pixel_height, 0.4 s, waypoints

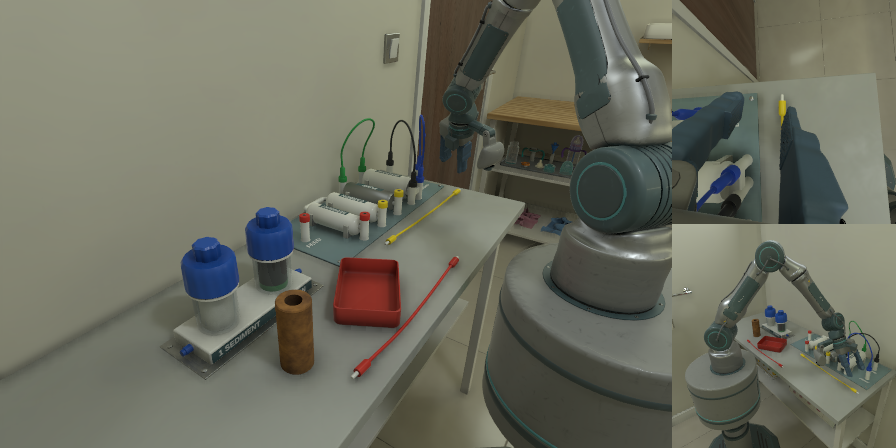R 358 408 1144, 21 89 40, 57 21 -79, 49. Base. Camera 508, 0 46 89, 100 0 0

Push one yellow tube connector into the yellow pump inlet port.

R468164100516470458500 B500500500
